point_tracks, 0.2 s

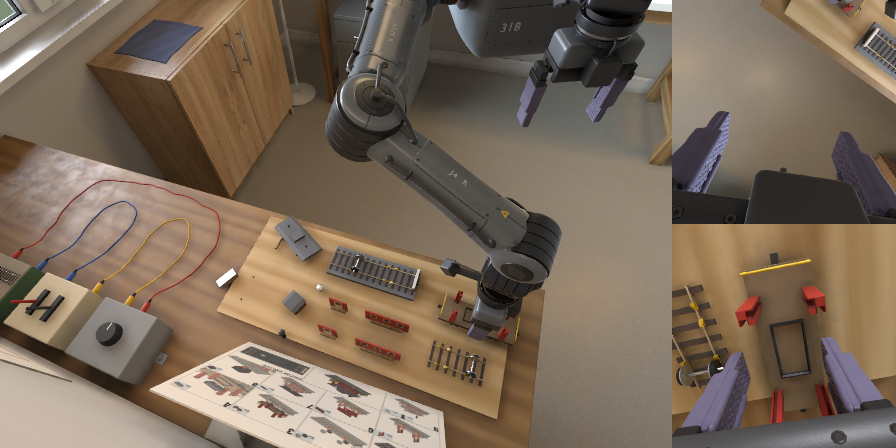R 290 188 754, 9 56 83, 40 -78 48, 64. L 342 -170 572, 9 55 83, -100 5 7, 94. Base. Camera 1611, -9 -55 -83
0: (494.5, 292.3, 0.655)
1: (474.5, 335.8, 0.734)
2: (483.4, 297.9, 0.775)
10: (598.3, 35.6, 0.473)
11: (520.8, 114.4, 0.576)
12: (598.2, 108.9, 0.569)
base: (0.000, 0.000, 0.000)

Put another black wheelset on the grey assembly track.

0: (496.6, 307.9, 0.621)
1: (475.6, 351.8, 0.699)
2: (484.3, 311.1, 0.740)
10: (598.4, 35.7, 0.473)
11: (520.9, 114.5, 0.576)
12: (598.3, 108.9, 0.569)
